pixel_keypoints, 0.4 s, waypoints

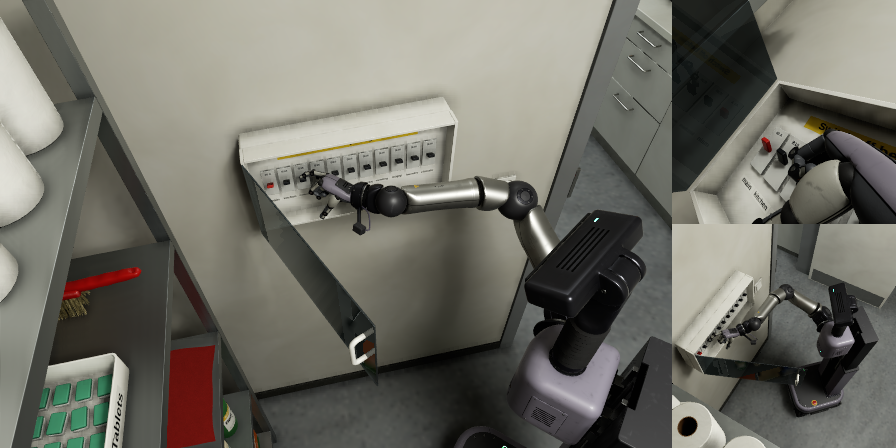R -61 -59 1205, -69 33 64, -60 -77 -24, 33, tips 13 -11 103, 17 35 53, 5 34 54, -10 92 100. Camera 2166, -8 -66 -75

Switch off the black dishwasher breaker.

R510449523481490522469465522t500500500i500500500m500500500r498485503
